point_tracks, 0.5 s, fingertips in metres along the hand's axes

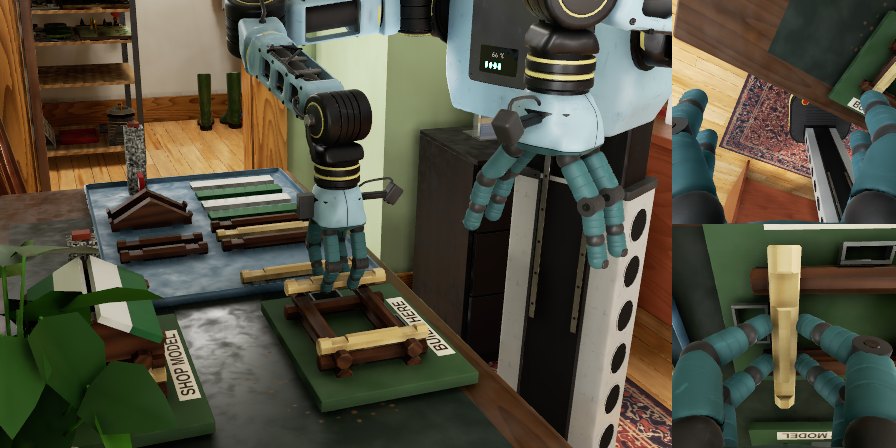R 0 72 1110, -1 94 35, 33 33 -88, 14, tips 19 -15 130, 19 16 130, -19 15 130, -19 -15 131. L 194 5 771, -1 94 35, -72 -25 64, 112, tips 19 66 131, 19 -66 131, -19 -66 131, -19 66 131. Base. Camera 527, 1 -94 -35
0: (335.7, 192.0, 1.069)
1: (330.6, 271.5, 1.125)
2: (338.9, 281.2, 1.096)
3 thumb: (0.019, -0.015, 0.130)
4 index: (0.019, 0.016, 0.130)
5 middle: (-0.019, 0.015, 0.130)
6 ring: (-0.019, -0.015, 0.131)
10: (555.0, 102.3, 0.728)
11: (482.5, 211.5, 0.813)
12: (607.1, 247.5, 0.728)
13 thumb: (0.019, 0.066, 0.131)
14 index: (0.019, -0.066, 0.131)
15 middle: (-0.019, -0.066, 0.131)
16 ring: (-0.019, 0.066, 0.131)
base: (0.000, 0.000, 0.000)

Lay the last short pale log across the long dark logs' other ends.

0: (334.4, 201.6, 1.074)
1: (331.0, 282.2, 1.125)
2: (336.0, 288.0, 1.107)
3 thumb: (0.019, -0.002, 0.125)
4 index: (0.019, -0.003, 0.121)
5 middle: (-0.019, -0.006, 0.120)
6 ring: (-0.019, 0.007, 0.120)
10: (554.9, 102.3, 0.728)
11: (482.5, 211.5, 0.813)
12: (607.1, 247.4, 0.728)
